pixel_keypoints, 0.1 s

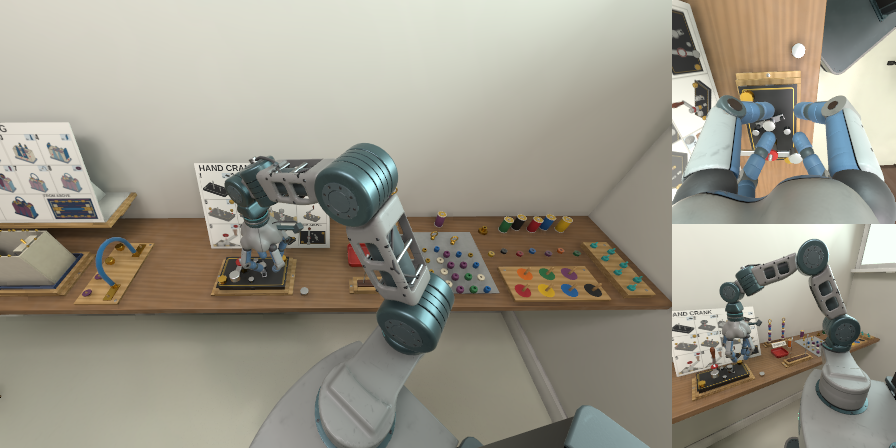R -190 103 765, 0 71 71, -73 49 -48, 43, tips 0 -31 157, 31 0 158, 0 31 157, -31 0 158. Base. Head -43 45. Camera 744, 0 -71 -71

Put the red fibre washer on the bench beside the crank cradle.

R406499507427534508405554504t500500500i500500500m500500499r500500500 B500500500
